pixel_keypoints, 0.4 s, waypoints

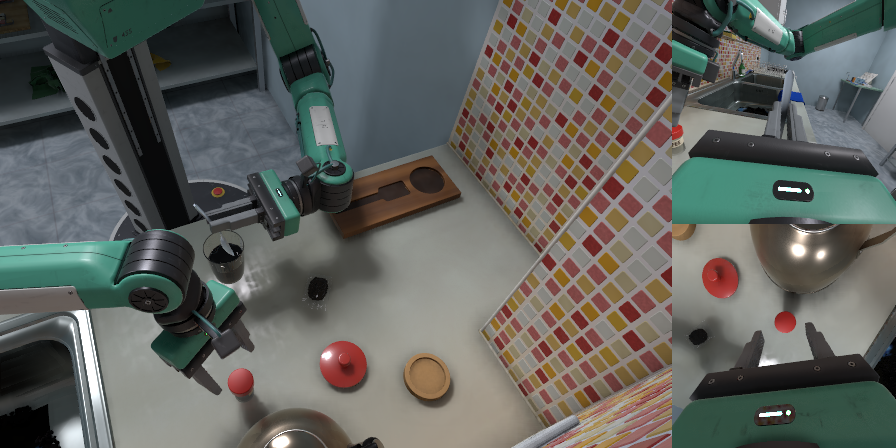R -151 198 649, 23 70 68, -53 67 -52, 62. L -188 -4 718, -87 30 -39, -47 -74 49, 10. Base. Camera 755, 7 -58 -81

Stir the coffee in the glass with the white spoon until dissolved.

R357636500411673500374744500 L450485540381508541386526545 B500500500
